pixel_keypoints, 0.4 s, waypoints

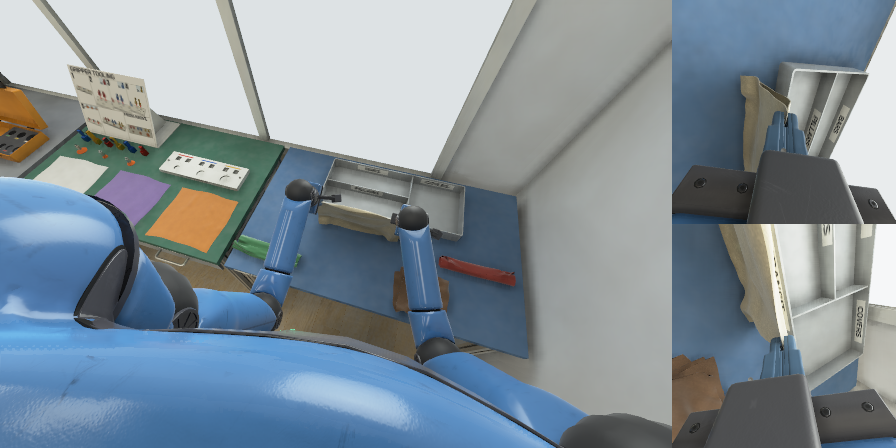R 227 -5 863, 15 2 99, 25 -97 -2, 3. L -64 -81 908, 15 2 99, 25 -97 -2, 3. Base. Camera 897, 0 -51 -86

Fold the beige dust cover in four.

R567511516563512514563506514 L471474515480475513480479513 B499501500
